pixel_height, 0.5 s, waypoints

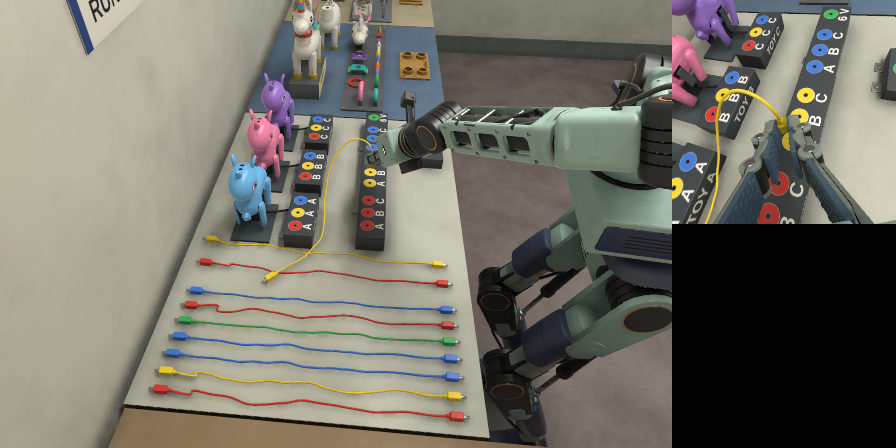R 91 630 846, -29 71 64, 91 1 41, 11. Base. Camera 749, 0 70 72, 100 -1 0

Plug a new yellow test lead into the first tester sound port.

R373170087501500500489 B500500500
